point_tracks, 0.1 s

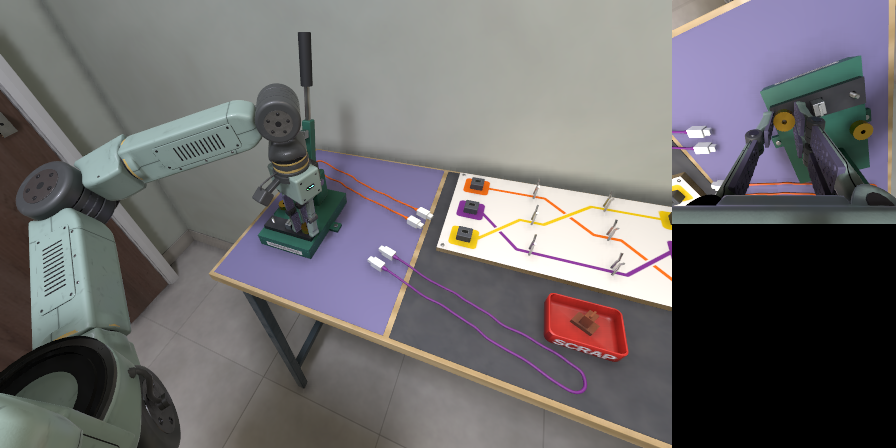R -61 0 662, 11 69 71, -70 -45 55, 25. Camera 1328, -11 -70 -71
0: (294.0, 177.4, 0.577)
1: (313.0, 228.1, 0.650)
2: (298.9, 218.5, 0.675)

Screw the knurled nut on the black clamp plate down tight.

0: (294.2, 177.5, 0.577)
1: (309.4, 225.3, 0.658)
2: (302.5, 221.4, 0.668)
